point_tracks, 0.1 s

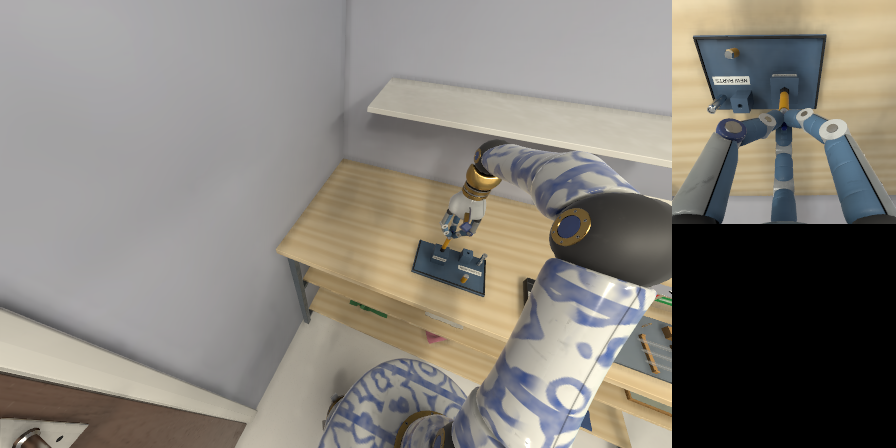R 341 24 712, 0 67 74, -58 -60 54, 1, tips 0 -9 147, 8 4 147, -8 4 147. Base. Camera 695, 0 -67 -74
0: (468.2, 200.9, 0.623)
1: (454.6, 233.4, 0.707)
2: (448.5, 228.9, 0.718)
3: (0.000, -0.009, 0.147)
4: (0.008, 0.004, 0.147)
5: (-0.008, 0.004, 0.147)
base: (0.000, 0.000, 0.000)

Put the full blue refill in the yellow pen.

0: (468.3, 200.7, 0.623)
1: (454.5, 233.1, 0.706)
2: (448.7, 228.8, 0.717)
3: (0.000, -0.008, 0.147)
4: (0.007, 0.004, 0.147)
5: (-0.007, 0.004, 0.147)
